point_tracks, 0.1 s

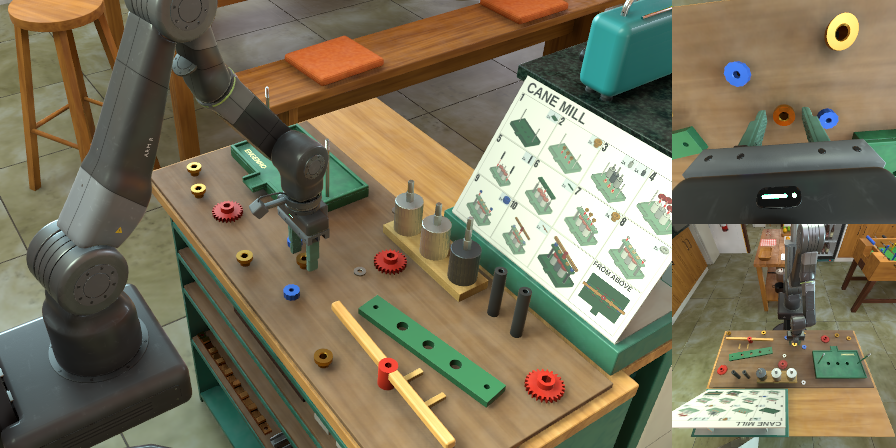R -61 61 1479, -1 78 63, -54 -53 65, 50. Base. Camera 1019, 1 -78 -63
0: (301.8, 205.4, 1.403)
1: (312.8, 265.3, 1.456)
2: (293.8, 244.8, 1.502)
base: (0.000, 0.000, 0.000)

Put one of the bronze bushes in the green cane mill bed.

0: (301.7, 205.0, 1.403)
1: (307.2, 259.0, 1.469)
2: (299.0, 250.1, 1.489)
